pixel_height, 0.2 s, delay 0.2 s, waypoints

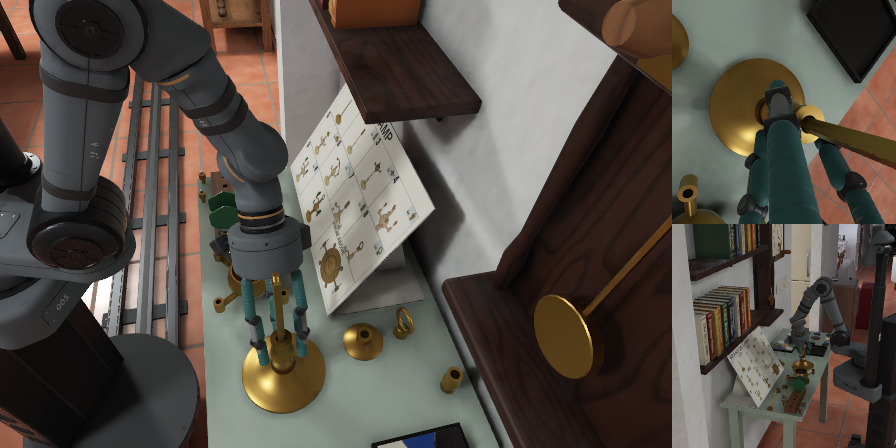R -52 641 314, 13 87 -47, 21 -49 -85, 51. Base. Camera 726, 4 75 66, 100 -5 0

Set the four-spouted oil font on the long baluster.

R279333098499499500500 B500500500
